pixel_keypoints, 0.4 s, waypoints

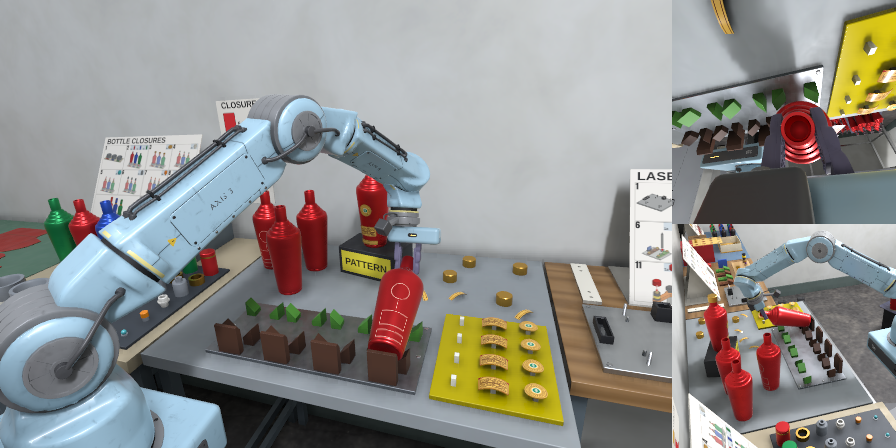R 138 91 855, -5 100 2, 93 5 -36, 26. Base. Camera 500, -8 -94 -34

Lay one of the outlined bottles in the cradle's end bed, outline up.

R567510530560591524569593535 B500500500
